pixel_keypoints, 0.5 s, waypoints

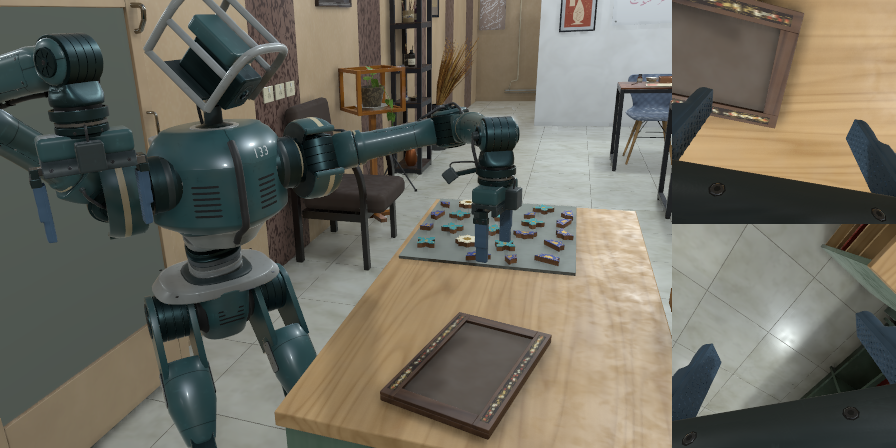R -313 -2 765, 5 94 32, 87 -20 46, 110. L 297 40 1084, 6 95 31, 57 -29 77, 109. Base. Camera 1384, -5 -94 -32

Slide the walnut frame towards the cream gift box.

R248363500 L655504525660582502648601548 B500500500
